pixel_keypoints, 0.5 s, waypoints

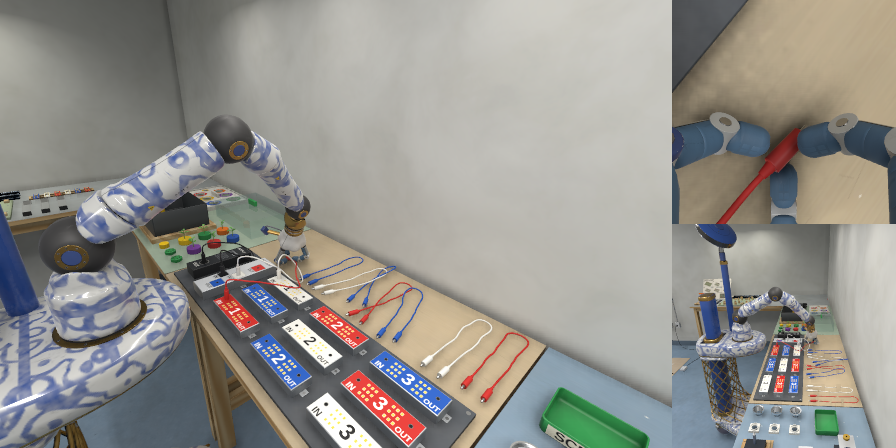R -164 121 1117, -21 68 70, 60 -48 64, 21, tips 0 -19 132, 16 9 132, -16 9 132. Base. Camera 538, 1 -93 -37

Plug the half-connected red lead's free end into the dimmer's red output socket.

R456517500449554503455547497t500505499i497498498m506497498 B500500500
